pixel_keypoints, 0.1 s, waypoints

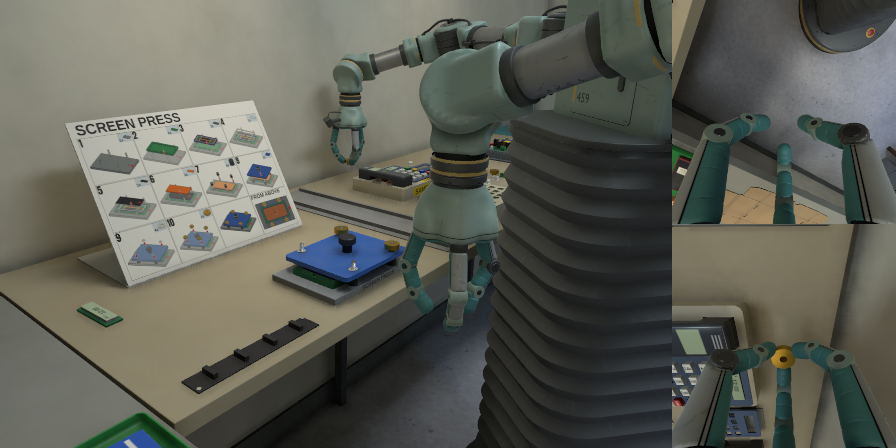R 38 -183 1572, -1 94 34, -33 -32 89, 22, tips 0 -19 146, 15 9 146, -17 10 146. L 129 96 643, 0 94 33, 90 -15 42, 36, tips 0 26 146, 23 -13 147, -23 -13 147. Base. Camera 1229, 0 -94 -34

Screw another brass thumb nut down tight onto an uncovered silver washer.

R513327458515395463510391454t500511495i487492493m513492494 L618475499632615500588631498t500500500i500500500m499501499 B500500500
